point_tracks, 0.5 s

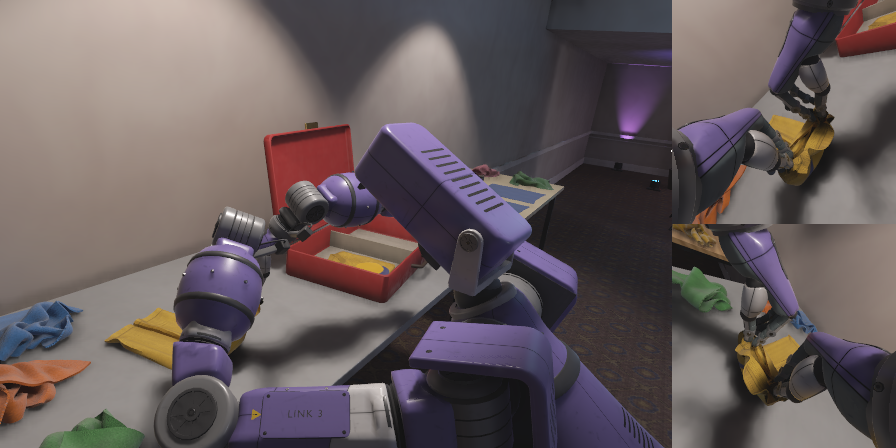R -178 141 982, -9 95 31, -99 -6 -9, 1, tips 16 38 125, 22 53 126, 8 55 126, -13 47 121. L -217 164 899, -9 95 31, 55 31 -77, 0, tips 16 -44 125, 22 -56 127, 5 -42 121, -12 -47 121. Base. Camera 604, 9 -95 -31
0: (251.1, 236.8, 0.944)
1: (254.5, 291.3, 0.983)
2: (244.2, 290.9, 0.981)
3: (0.016, 0.038, 0.125)
4: (0.022, 0.053, 0.126)
5: (0.008, 0.055, 0.126)
6: (-0.013, 0.047, 0.121)
10: (221.5, 250.7, 0.862)
11: (222.4, 311.7, 0.891)
12: (218.5, 307.0, 0.907)
13: (0.016, -0.044, 0.125)
14: (0.022, -0.056, 0.127)
15: (0.005, -0.042, 0.121)
16: (-0.012, -0.047, 0.121)
base: (0.000, 0.000, 0.000)

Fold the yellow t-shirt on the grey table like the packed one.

0: (251.1, 236.9, 0.944)
1: (254.3, 291.4, 0.983)
2: (244.5, 290.9, 0.981)
3: (0.022, 0.086, 0.095)
4: (0.018, 0.024, 0.110)
5: (0.005, 0.039, 0.118)
6: (-0.012, 0.048, 0.122)
10: (221.5, 250.8, 0.862)
11: (222.4, 311.8, 0.891)
12: (218.6, 307.1, 0.907)
13: (0.022, -0.090, 0.095)
14: (0.019, -0.023, 0.110)
15: (0.005, -0.037, 0.119)
base: (0.054, 0.000, 0.000)
